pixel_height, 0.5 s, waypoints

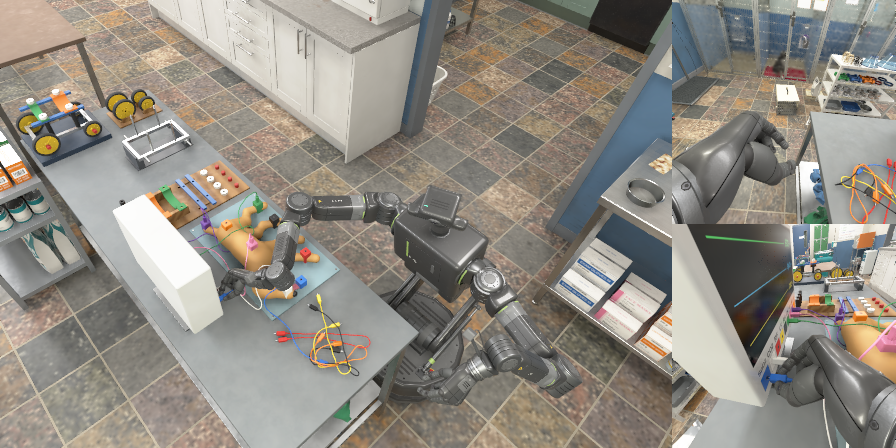R -304 1308 792, -59 71 -38, -61 -9 79, 0, tips 13 36 124, 16 57 125, 7 45 62, -11 43 56, -22 42 51. L 288 1195 466, -60 75 30, 46 1 89, 9, tips 15 -30 124, 15 -64 125, 6 -43 74, -10 -40 66, -22 -39 60. Base. Camera 1446, 3 76 65, 100 -5 0

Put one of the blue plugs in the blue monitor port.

R221297137500500500499t505526489i505474487m500501500r501499500l501500501 L423383251500500500501t500501500i500499500m500500500r500500500l500500500 B500500500
